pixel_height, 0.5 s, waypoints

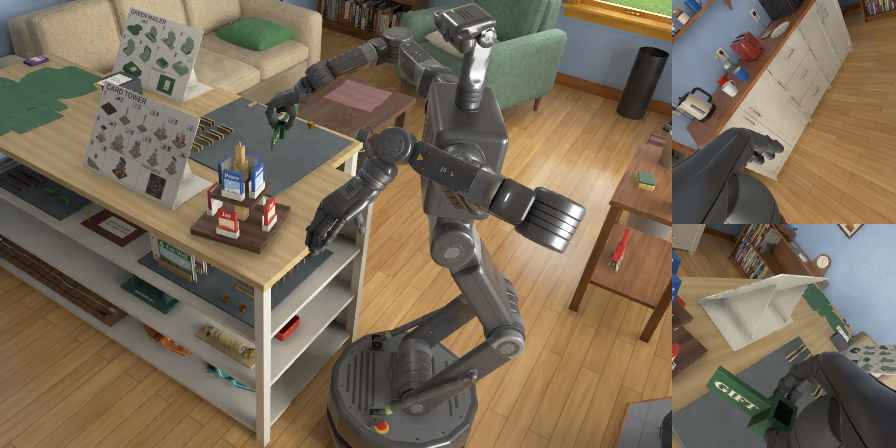R -112 952 1765, -6 99 10, -97 -8 22, 27, tips 16 25 124, 24 67 125, 6 67 125, -10 43 56, -22 42 51. L 54 767 973, 0 100 0, 89 0 45, 96, tips 15 12 123, 21 -106 124, 4 -106 125, -13 -107 122, -28 -104 102. Base. Camera 1183, 4 60 80, 100 -7 0

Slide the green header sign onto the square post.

R266122282502433503485t501513497i498494498m499493498r500499500l501500500 L336235415 B500500500
